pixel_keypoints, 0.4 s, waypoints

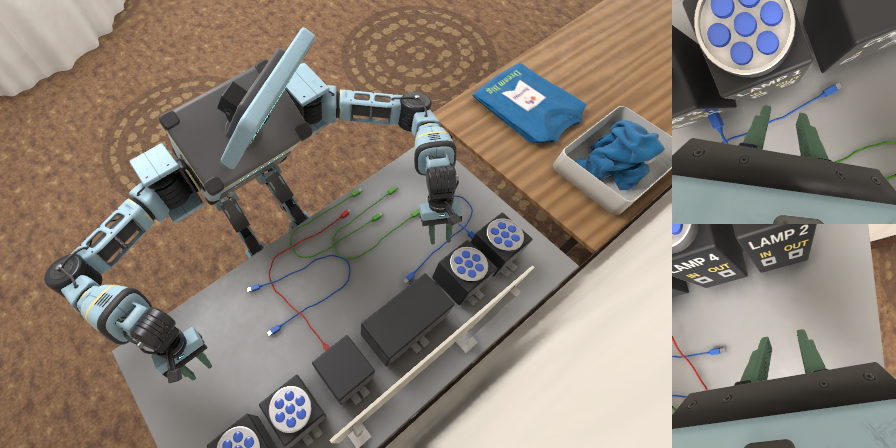R -347 368 1039, 25 67 70, -79 55 -25, 36. L 312 43 1225, 15 78 61, -99 12 9, 36. Base. Camera 1233, -4 -47 -88

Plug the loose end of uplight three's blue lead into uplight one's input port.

R339682500 L582509510568555510586562497 B500500500
